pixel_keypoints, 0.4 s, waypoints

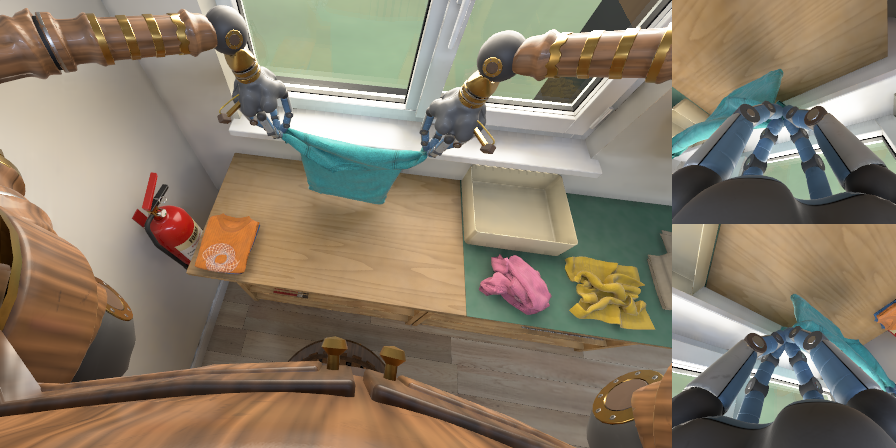R 263 -206 809, -14 35 93, -93 -36 -1, 0, tips 0 -7 180, 11 0 182, 0 12 182, -11 1 180. L -166 -268 844, 18 39 90, -98 17 12, 2, tips 0 9 180, 13 -2 180, 0 -12 179, -12 1 179. Base. Camera 1833, 0 -47 -88

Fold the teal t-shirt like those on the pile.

R614355538t500529479i457500467m501456466r540499469 L426322535440369530444367532t500471480i460502470m500537471r536499472
